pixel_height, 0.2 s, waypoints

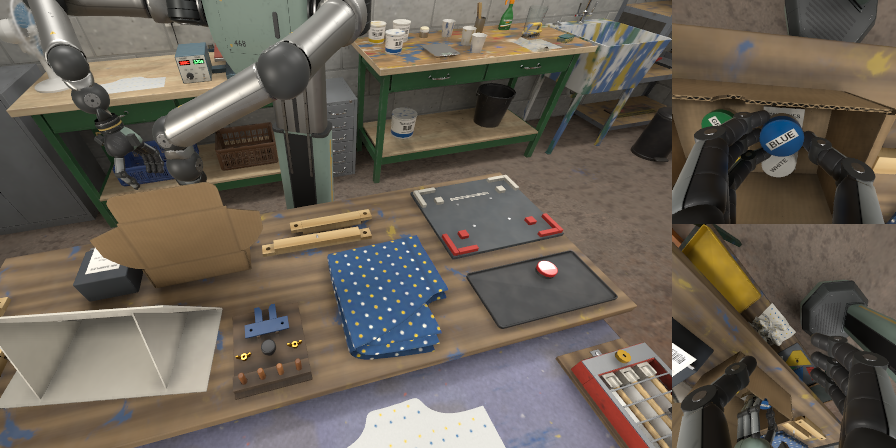R -571 569 779, 17 98 -5, 28 0 96, 62, tips 0 -41 145, 23 39 147, 0 39 147, -23 39 147. L -346 663 631, 4 100 0, 97 -4 25, 41, tips 0 28 145, 23 -25 146, 0 -31 147, -23 -20 145. Base. Camera 717, -1 71 71, 100 1 0

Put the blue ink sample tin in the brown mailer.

R144175148501501500499t500500500i500500500m500500500r500500500 L217237035500500500486t500488497i500504499m500514497r500500500 B500500500
